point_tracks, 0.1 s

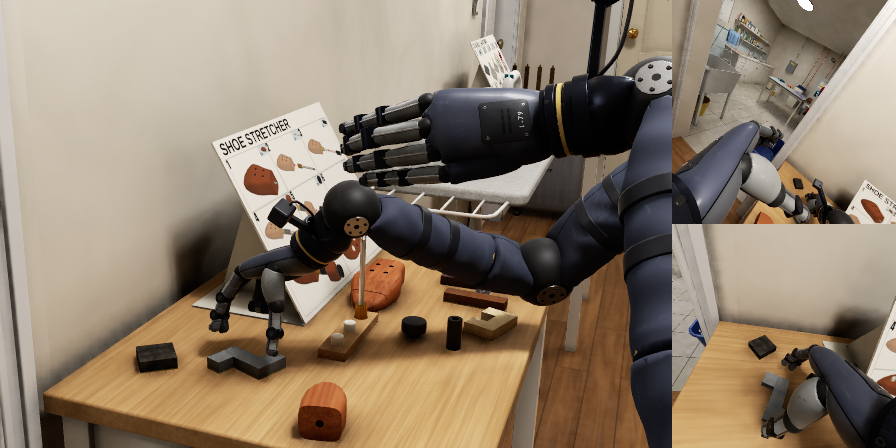R -119 144 1106, -27 96 2, -74 -22 64, 86, tips 15 -4 125, 24 97 126, 7 97 125, -10 40 66, -22 39 59. L 65 -82 766, -47 10 88, 88 -5 47, 96, tips 15 12 123, 21 -106 124, 4 -106 125, -13 -107 122, -28 -104 102. Base. Camera 518, 2 -95 -30
0: (268.7, 244.8, 1.104)
1: (272.5, 345.1, 1.072)
2: (218.3, 320.9, 1.140)
3: (0.015, -0.004, 0.125)
4: (0.024, 0.097, 0.126)
5: (0.007, 0.097, 0.125)
6: (-0.010, 0.040, 0.066)
7: (-0.022, 0.039, 0.059)
10: (489.5, 103.8, 0.661)
11: (458.1, 132.9, 0.794)
12: (351.4, 133.2, 0.739)
13: (0.015, 0.012, 0.123)
14: (0.021, -0.106, 0.124)
15: (0.004, -0.106, 0.125)
16: (-0.013, -0.107, 0.122)
17: (-0.028, -0.104, 0.102)
base: (0.000, 0.000, 0.000)

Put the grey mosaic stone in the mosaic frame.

0: (269.2, 248.4, 1.106)
1: (273.0, 348.6, 1.074)
2: (218.9, 324.3, 1.142)
4: (0.024, 0.098, 0.126)
6: (-0.010, 0.040, 0.065)
7: (-0.021, 0.039, 0.059)
10: (489.7, 103.7, 0.661)
11: (458.3, 132.9, 0.794)
12: (351.6, 133.1, 0.739)
